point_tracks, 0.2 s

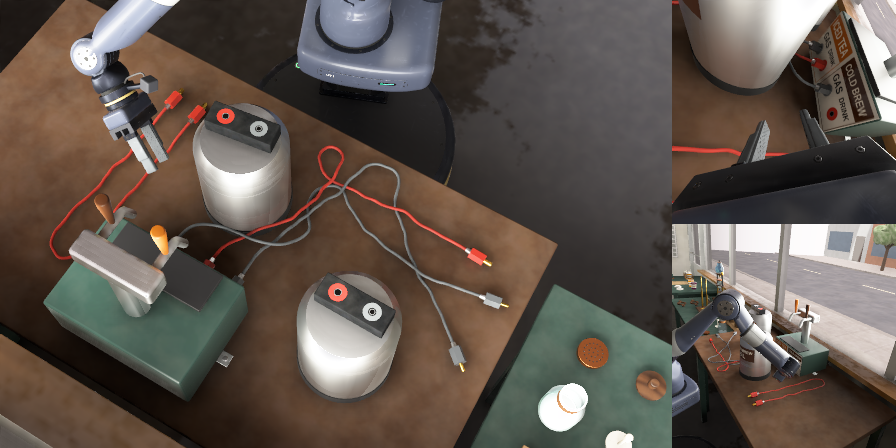R -339 -120 1699, 43 85 32, -21 44 -88, 46. Camera 1590, 3 -41 -91
0: (123.0, 102.9, 1.661)
1: (161.7, 153.0, 1.728)
2: (148.3, 166.2, 1.670)

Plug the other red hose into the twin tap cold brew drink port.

0: (125.6, 98.3, 1.657)
1: (167.2, 144.3, 1.730)
2: (149.8, 162.1, 1.681)
